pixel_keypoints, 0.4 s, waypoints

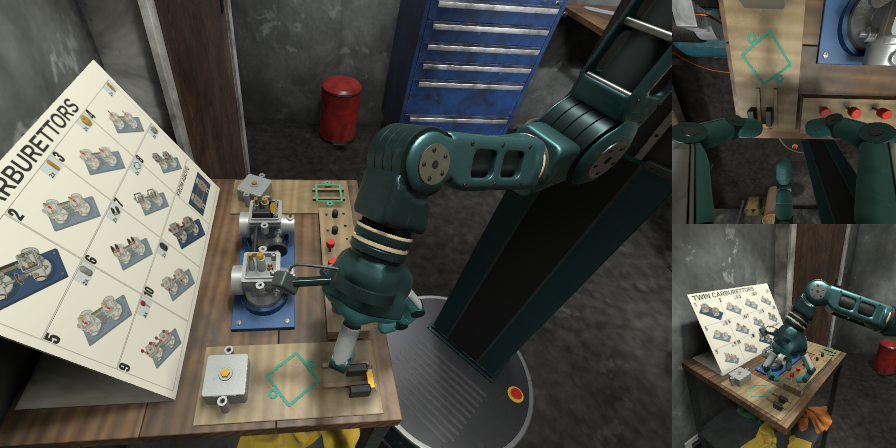R 28 140 479, -7 69 72, 40 -65 65, 54, tips 0 -35 141, 31 18 140, -30 17 140. Base. Camera 520, 8 -69 -72

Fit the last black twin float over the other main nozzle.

R554644492527755487546675496t500500499i499500499m501500500 B500500500
